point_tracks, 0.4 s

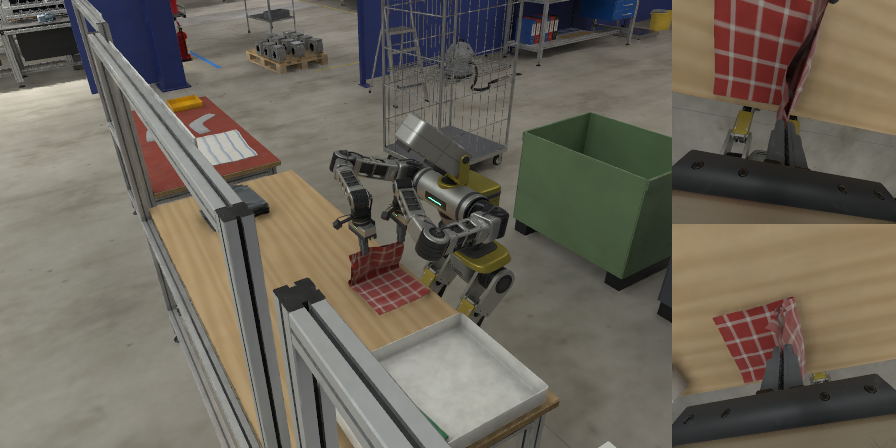R 98 94 1836, 11 84 53, -48 -42 77, 3. L 232 51 1886, 3 83 56, -48 -48 74, 2. Base. Camera 1977, -6 -86 -51
0: (360.4, 220.9, 1.773)
1: (364.9, 251.5, 1.828)
2: (361.5, 248.5, 1.845)
10: (401.2, 208.8, 1.819)
11: (398.2, 235.7, 1.894)
12: (401.7, 238.7, 1.877)
base: (0.000, 0.000, 0.000)

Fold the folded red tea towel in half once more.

0: (361.0, 221.3, 1.769)
1: (365.3, 251.7, 1.825)
2: (362.3, 249.1, 1.841)
10: (402.1, 209.3, 1.816)
11: (398.9, 236.0, 1.892)
12: (402.9, 239.4, 1.873)
